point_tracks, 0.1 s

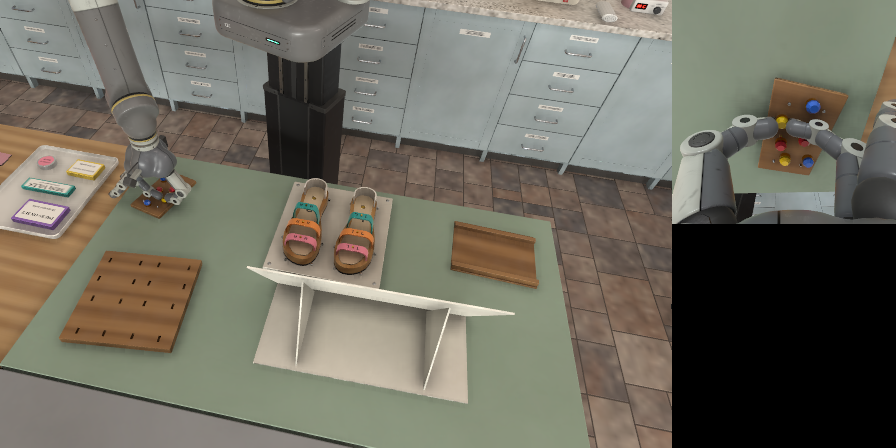R -437 -65 1133, -6 66 75, -96 -23 14, 8, tips 0 -19 159, 30 120 161, 0 13 161, -30 125 157. Base. Camera 847, 6 -66 -75
0: (150.8, 161.2, 1.043)
1: (167.8, 198.7, 1.131)
2: (157.6, 196.2, 1.135)
3: (0.000, -0.019, 0.159)
4: (0.030, 0.120, 0.161)
5: (0.000, 0.013, 0.161)
6: (-0.030, 0.125, 0.157)
base: (0.000, 0.000, 0.000)

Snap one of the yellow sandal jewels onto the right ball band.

0: (150.8, 161.3, 1.044)
1: (166.3, 198.4, 1.132)
2: (159.1, 196.7, 1.134)
3: (0.000, -0.017, 0.157)
4: (0.030, 0.122, 0.159)
5: (0.000, 0.008, 0.158)
6: (-0.030, 0.122, 0.159)
